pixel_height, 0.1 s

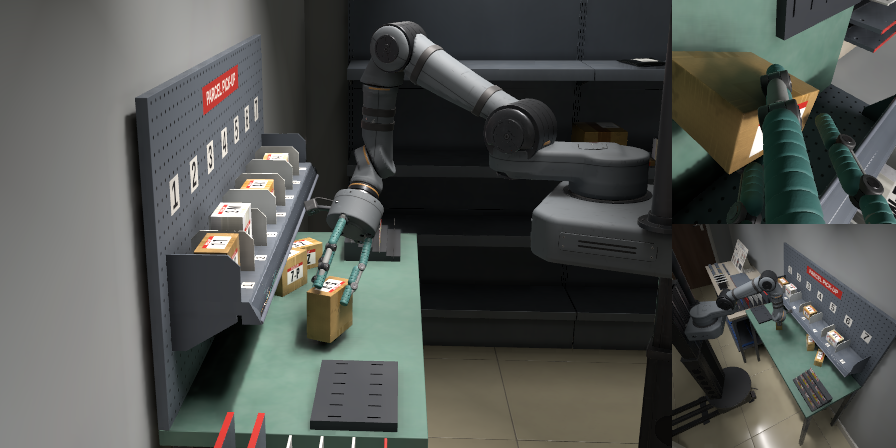R -21 597 1566, -33 69 -65, 62 -36 -69, 60. Camera 706, 0 29 96, 100 1 0

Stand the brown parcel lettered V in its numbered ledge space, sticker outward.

R331280124503472509493
